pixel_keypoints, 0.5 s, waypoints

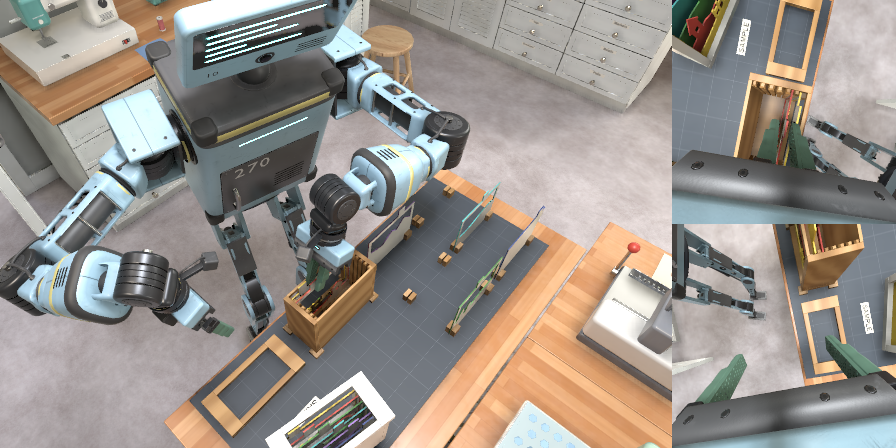R -244 164 905, 22 39 90, 75 52 -41, 110. L -42 116 983, -19 77 60, -73 -52 44, 15. Base. Camera 1004, 0 -62 -78

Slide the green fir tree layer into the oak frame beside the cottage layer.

R337604499 L508496479489557481504575478 B500500500
